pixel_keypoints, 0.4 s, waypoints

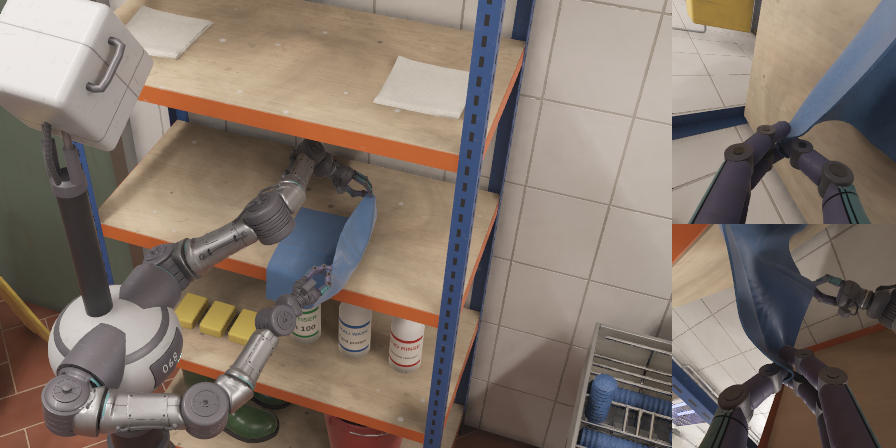R -18 97 1832, 58 -54 62, -74 -66 12, 0, tips 0 -1 97, 8 2 98, -8 -1 97. L 73 -72 2022, 79 46 40, -61 59 53, 0, tips 0 3 97, 8 -1 99, -8 -1 98. Camera 2342, 1 -75 -66

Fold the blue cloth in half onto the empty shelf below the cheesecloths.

R471651514514614512506599513t500515490i500485492m500488493 L513446505545491511552484512t500484491i500514492m500512494
